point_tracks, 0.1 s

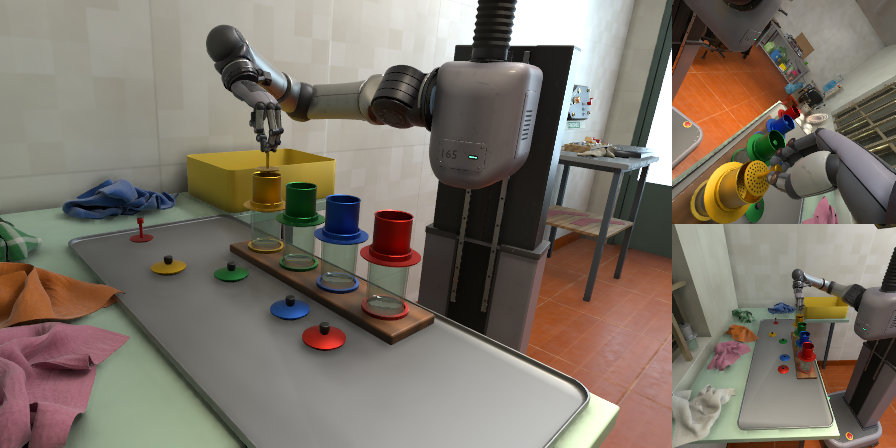R -123 -139 799, 1 97 23, 68 16 -71, 4, tips 13 32 104, 21 48 105, 6 49 105, -8 36 47. Base. Camera 327, 6 -95 -30
0: (262.5, 73.5, 0.771)
1: (261.7, 144.3, 0.807)
2: (269.5, 144.9, 0.790)
3: (0.013, 0.032, 0.104)
4: (0.021, 0.048, 0.105)
5: (0.006, 0.049, 0.105)
6: (-0.008, 0.036, 0.047)
base: (0.000, 0.000, 0.000)

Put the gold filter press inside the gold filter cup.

0: (261.5, 85.9, 0.777)
1: (261.3, 155.7, 0.812)
2: (267.7, 156.4, 0.798)
3: (0.014, 0.041, 0.101)
4: (0.019, 0.043, 0.103)
5: (0.005, 0.044, 0.103)
